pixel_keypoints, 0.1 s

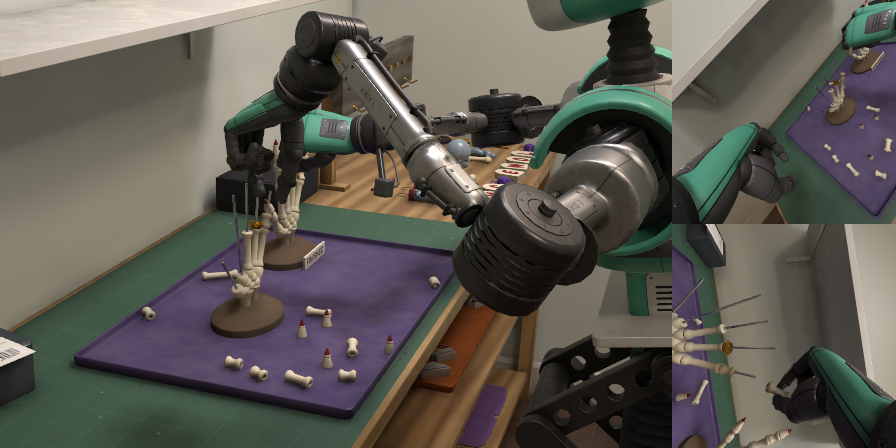R -76 -96 1610, -50 36 79, -86 -34 -39, 1, tips 16 35 124, 16 56 126, 7 45 62, -10 43 56, -22 42 51. L -80 -43 1226, -2 95 31, 77 22 -59, 10, tips 15 -29 125, 15 -65 126, 6 -43 74, -10 -41 66, -22 -39 60. Base. Camera 644, 3 -95 -31

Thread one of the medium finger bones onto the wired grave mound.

R485360477445398477437393477t501510497i501492497m500500500r500500500l501499500 L434300500444450499424441501t500500500i500500500m500500499r500501500l501500500 B500500500
